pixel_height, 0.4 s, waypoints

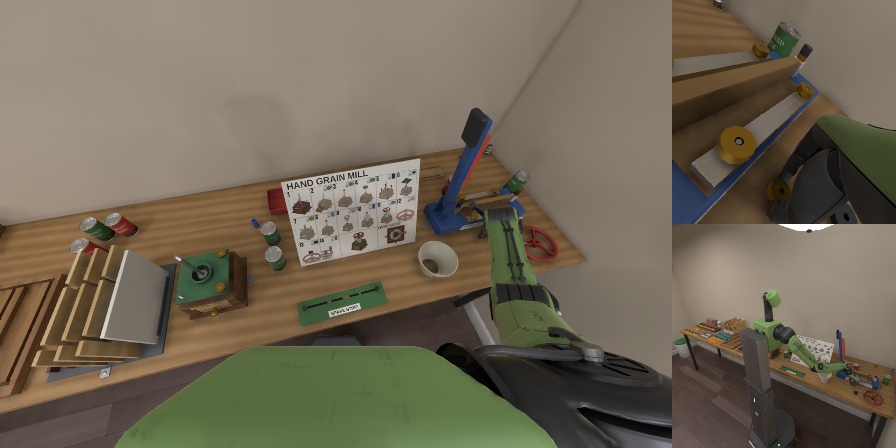R 546 718 404, 0 100 0, 90 0 44, 9, tips 15 29 124, 16 63 125, 6 44 69, -10 40 60. Base. Head 0 58. Camera 734, 0 85 53, 100 0 0

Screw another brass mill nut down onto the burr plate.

R489229058500510499491t501510497i501489497m500500496r500501497 B500500500
